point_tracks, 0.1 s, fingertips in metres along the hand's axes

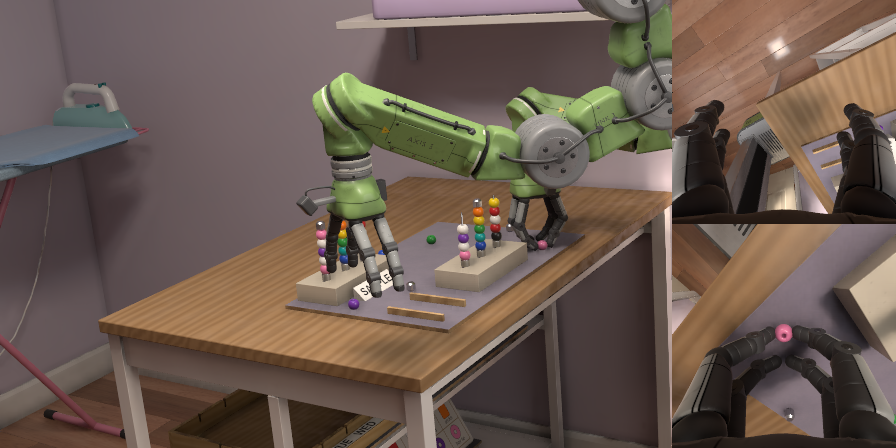R 393 31 2175, 11 96 27, -97 16 -20, 15, tips 18 -15 146, 18 16 146, -18 9 144, -18 -11 144. L 41 73 1661, 11 96 27, -43 -20 88, 126, tips 18 74 147, 18 -74 147, -18 -74 147, -18 74 147. Base. Camera 676, -11 -96 -27
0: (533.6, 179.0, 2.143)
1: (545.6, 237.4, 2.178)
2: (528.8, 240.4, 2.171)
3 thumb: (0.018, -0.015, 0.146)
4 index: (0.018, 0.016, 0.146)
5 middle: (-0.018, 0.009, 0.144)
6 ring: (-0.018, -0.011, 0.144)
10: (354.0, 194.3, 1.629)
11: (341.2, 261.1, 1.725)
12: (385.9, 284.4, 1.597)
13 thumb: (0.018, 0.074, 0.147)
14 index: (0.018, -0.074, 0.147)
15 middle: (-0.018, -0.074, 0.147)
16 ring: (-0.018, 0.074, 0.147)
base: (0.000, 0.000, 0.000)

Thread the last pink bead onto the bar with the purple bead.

0: (534.0, 179.4, 2.143)
1: (542.6, 238.4, 2.177)
2: (532.8, 240.1, 2.173)
3 thumb: (0.018, -0.010, 0.145)
4 index: (0.018, 0.006, 0.144)
5 middle: (-0.018, 0.006, 0.144)
6 ring: (-0.018, -0.008, 0.143)
10: (354.1, 194.3, 1.629)
11: (341.3, 260.9, 1.725)
12: (385.9, 284.4, 1.597)
